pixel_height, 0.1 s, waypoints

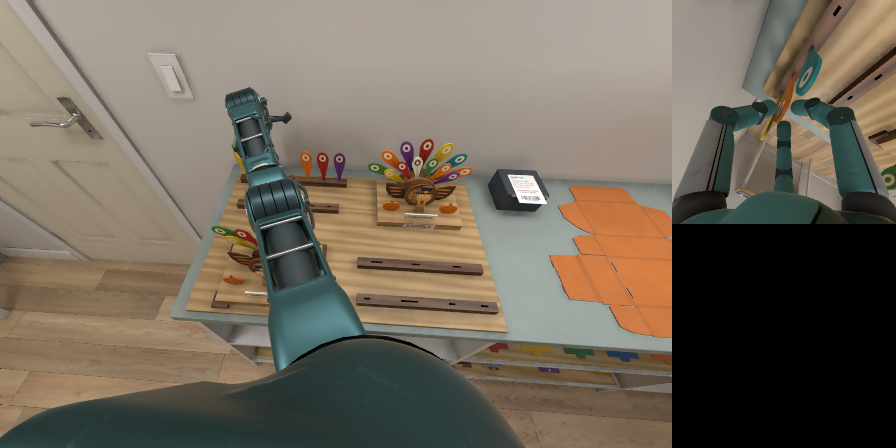R -239 518 639, -24 95 18, -7 17 -98, 21, tips 0 -19 152, 16 9 152, -16 9 152. Base. Head 20 54. Camera 657, 0 80 59, 100 0 0

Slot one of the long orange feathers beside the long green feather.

R254153136500500500501t500500500i500500500m500500499 E501500
